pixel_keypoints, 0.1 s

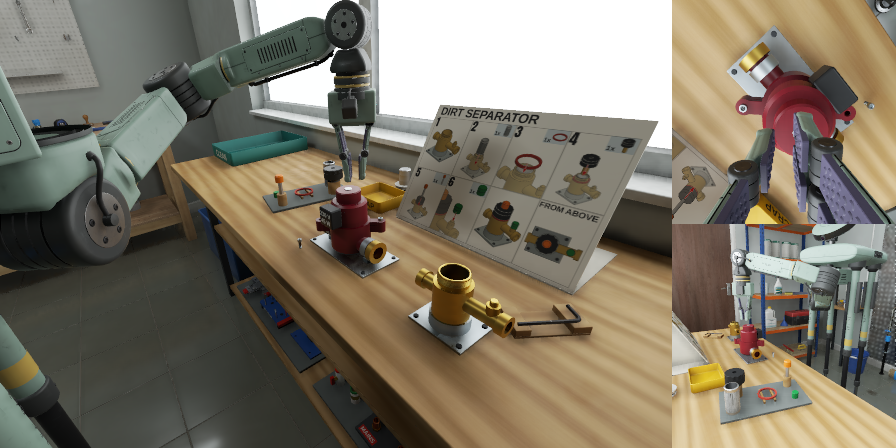R 38 -106 655, 6 89 44, -99 0 13, 14. Base. Camera 390, -7 -89 -45

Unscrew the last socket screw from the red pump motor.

R539333490549429486529428496 B500500500
